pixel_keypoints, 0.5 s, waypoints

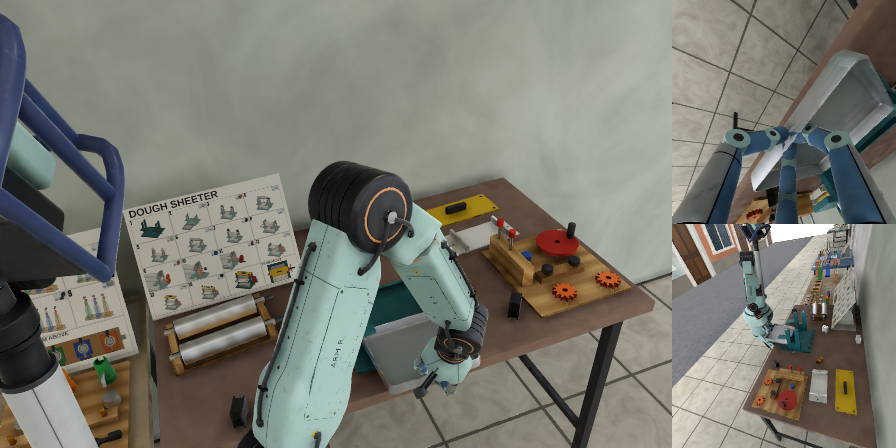R 209 316 1106, -2 58 82, -33 -78 54, 3, tips 0 -3 142, 6 11 143, -7 11 143. Base. Camera 978, -10 -82 -57

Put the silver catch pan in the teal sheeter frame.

R595662556589709547584689552t500523482i487481487m513482487 B501499500
